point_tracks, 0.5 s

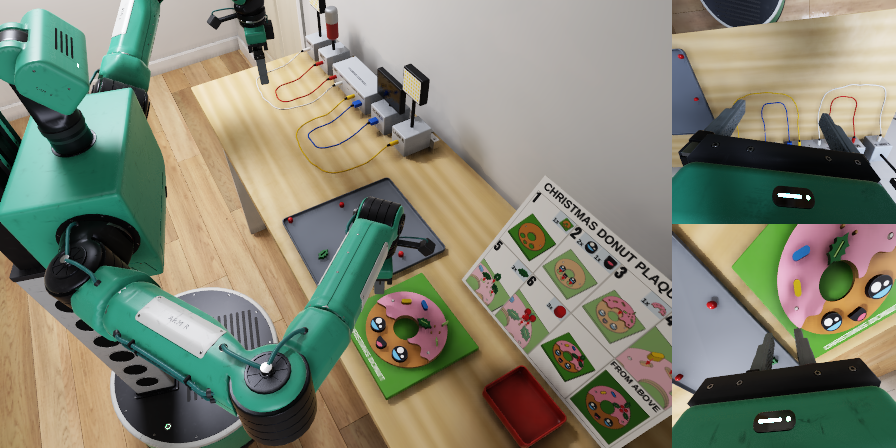R 93 123 1002, 6 64 77, -3 77 -64, 30. L -193 -410 1211, 6 63 77, -21 -75 63, 110. Base. Camera 925, -6 -63 -77
0: (378.6, 247.0, 0.910)
1: (377.8, 270.5, 1.018)
2: (378.4, 290.2, 0.986)
10: (251.9, 21.0, 1.118)
11: (258.3, 52.7, 1.252)
12: (263.6, 79.5, 1.170)
base: (0.000, 0.000, 0.000)

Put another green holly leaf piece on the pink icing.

0: (328.2, 214.0, 0.977)
1: (325.2, 241.3, 1.083)
2: (338.3, 254.7, 1.056)
10: (251.8, 21.1, 1.119)
11: (258.3, 52.7, 1.252)
12: (263.6, 79.5, 1.171)
